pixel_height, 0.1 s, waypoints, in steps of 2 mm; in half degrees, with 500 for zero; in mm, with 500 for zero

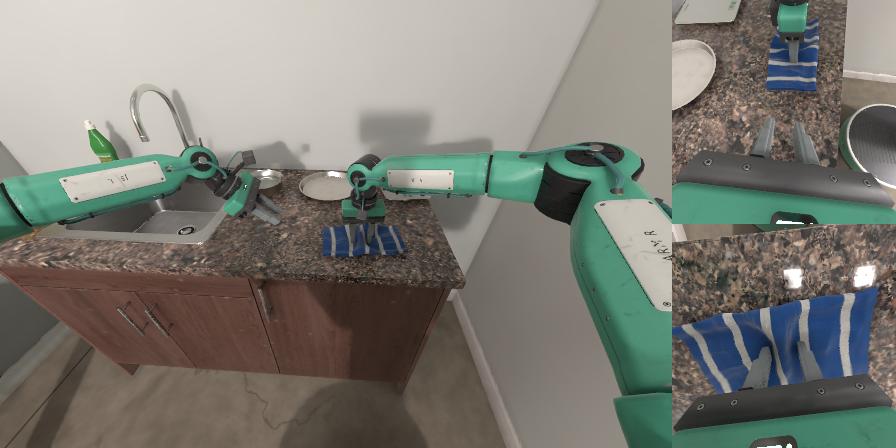R 73 457 530, 1 100 0, -100 1 -3, 37. L -159 364 515, 66 73 16, 2 20 -98, 26. Camera 1381, 0 61 80, 100 0 0

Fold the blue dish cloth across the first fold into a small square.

R359238460500501499483 L274214509501499501500
